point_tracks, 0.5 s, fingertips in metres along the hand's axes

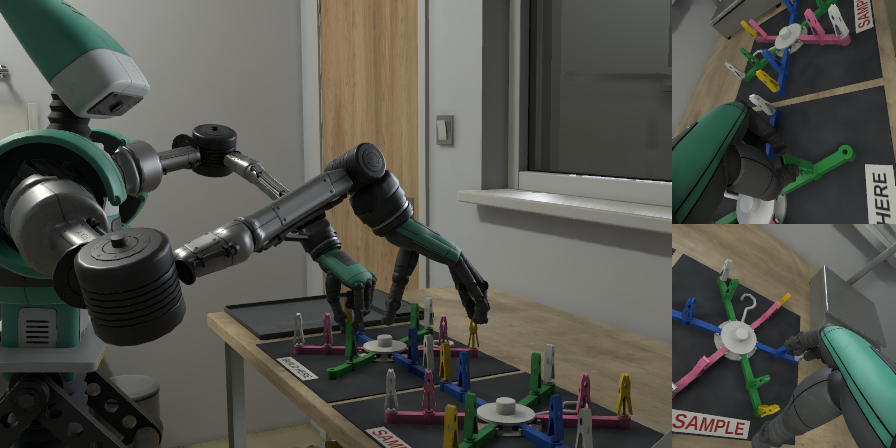R 127 119 1047, 2 99 13, 99 -3 15, 96, tips 15 -12 123, 21 106 124, 4 106 125, -13 107 122, -28 104 102. L 25 181 1395, 5 99 12, -80 -3 59, 0, tips 15 -35 123, 16 -56 125, 6 -45 62, -10 -43 56, -22 -42 51. Base. Camera 441, -2 -99 -13
0: (431.0, 223.4, 1.032)
1: (388.2, 315.6, 1.038)
2: (473.2, 311.0, 1.056)
3 thumb: (0.015, -0.012, 0.123)
4 index: (0.021, 0.106, 0.124)
5 middle: (0.004, 0.106, 0.125)
6 ring: (-0.013, 0.107, 0.122)
7 little: (-0.028, 0.104, 0.102)
10: (346.3, 258.8, 1.381)
11: (344.8, 325.3, 1.401)
12: (354.1, 326.5, 1.389)
13 thumb: (0.015, -0.035, 0.123)
14 index: (0.016, -0.056, 0.125)
15 middle: (0.006, -0.045, 0.062)
16 ring: (-0.010, -0.043, 0.056)
17 little: (-0.022, -0.042, 0.051)
base: (0.000, 0.000, 0.000)

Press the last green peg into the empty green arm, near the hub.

0: (431.1, 223.4, 1.032)
1: (388.2, 315.6, 1.038)
2: (473.2, 311.1, 1.056)
10: (346.0, 261.0, 1.381)
11: (344.3, 327.4, 1.402)
12: (353.8, 328.7, 1.390)
13 thumb: (0.019, -0.063, 0.111)
14 index: (0.022, -0.027, 0.110)
16 ring: (-0.010, -0.044, 0.056)
17 little: (-0.021, -0.042, 0.051)
